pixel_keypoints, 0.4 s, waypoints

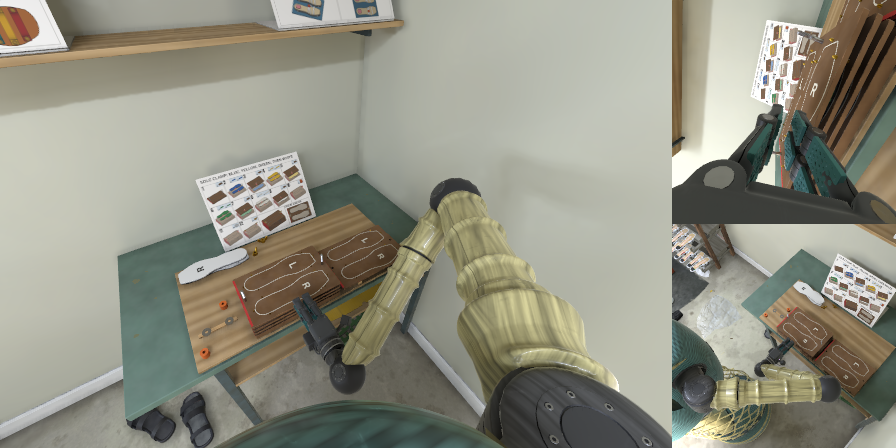R -95 232 805, -53 -51 67, 5 78 63, 15. Base. Camera 844, 0 -74 -67

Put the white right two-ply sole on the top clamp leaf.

R476626474447580463459601499 B500500500
